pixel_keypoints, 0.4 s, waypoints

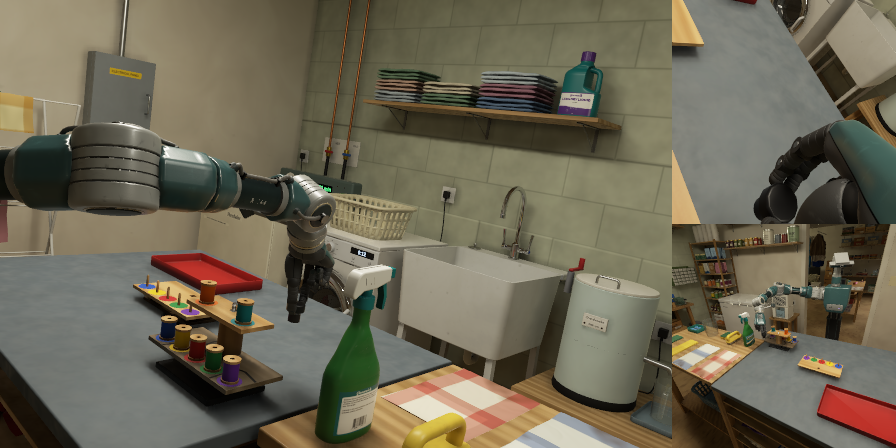R -74 142 1026, -16 98 15, 17 -12 98, 26, tips 15 26 124, 24 66 125, 7 68 125, -10 43 56, -22 42 51. Base. Camera 454, 15 -98 -15

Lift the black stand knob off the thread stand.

R478577512463673523474668502t502512497i500495499m500493498r500499500l501500500 B500500500
